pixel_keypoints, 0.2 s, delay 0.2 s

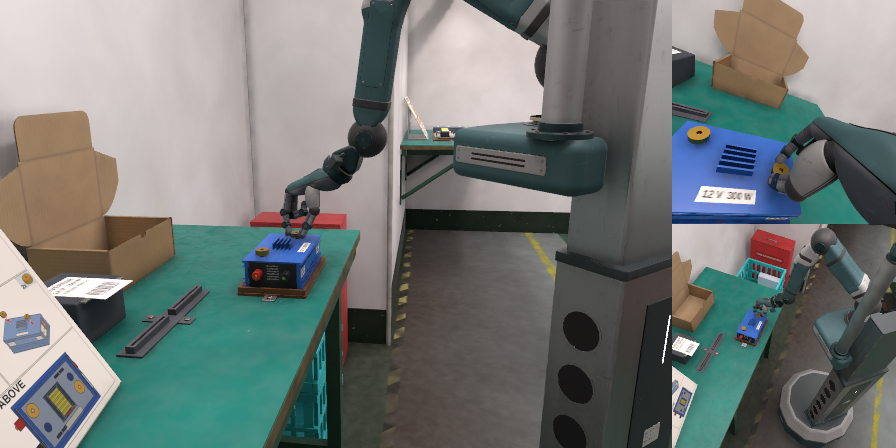R -81 14 1097, -19 98 5, -83 -19 53, 7, tips 15 32 123, 18 62 126, 7 45 62. Base. Camera 376, -1 -97 -26

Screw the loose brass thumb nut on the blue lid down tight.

R471422501464509502456506499t506520493i501477491m500500500 B500500500
